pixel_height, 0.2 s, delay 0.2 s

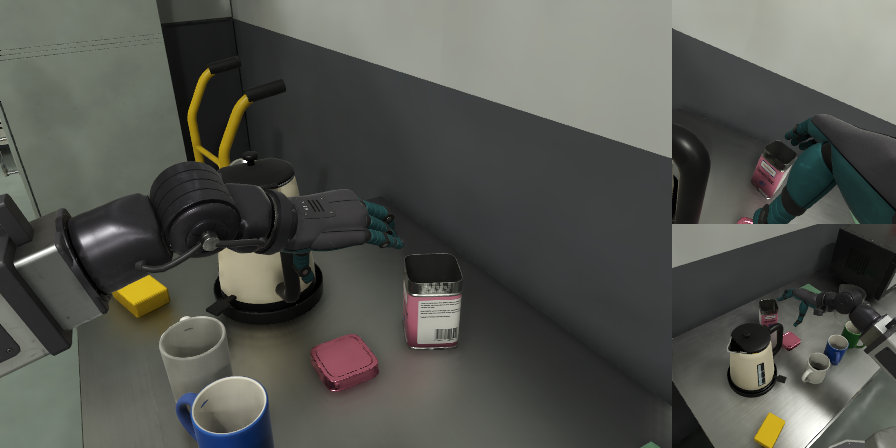R -3 332 553, 22 88 43, 88 -37 31, 93, tips 15 -10 122, 21 103 119, 4 105 123, -13 105 119, -28 102 98. Camera 505, -2 47 88, 100 5 0

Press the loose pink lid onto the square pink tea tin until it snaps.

R335310090472492520500t500500500i500500500m500500500r500500500l500500500
